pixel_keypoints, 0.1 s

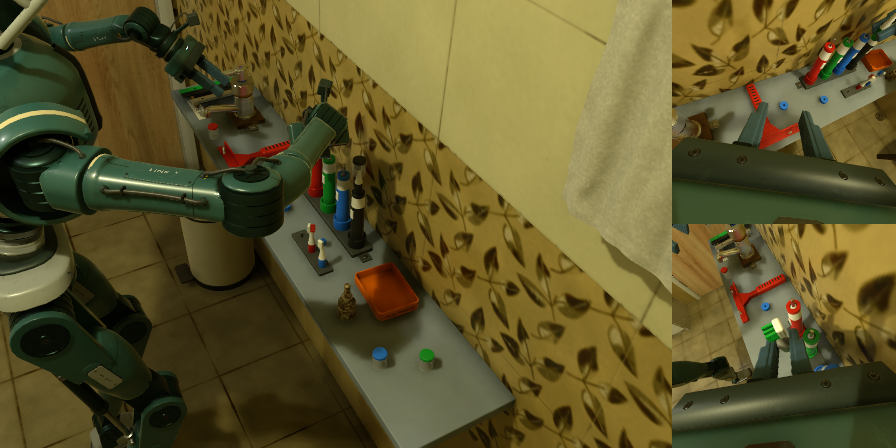R -48 -168 1360, -15 3 99, 98 -13 15, 15. L -262 -316 1506, 76 55 36, -13 67 -73, 40. Camera 1003, 0 -74 -67

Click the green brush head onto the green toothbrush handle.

R485362502472377503482375501
